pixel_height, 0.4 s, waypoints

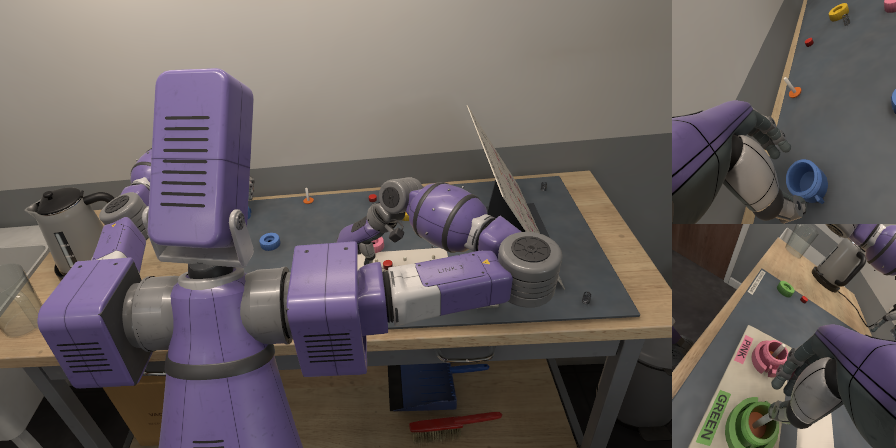R -45 763 848, 0 100 1, -98 -1 21, 14, tips 15 32 125, 24 61 126, 7 62 125, -10 40 66. L -382 778 1217, 0 100 0, -88 0 -48, 53, tips 15 -13 124, 24 -81 125, 6 -81 125, -10 -41 66. Base. Camera 855, -7 59 80, 99 12 0

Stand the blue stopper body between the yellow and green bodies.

R358272082500500500507t500493500i500500500m500500500r500500500 L237198077500500500501t500500500i500500500m500501500r500500500 B500500500
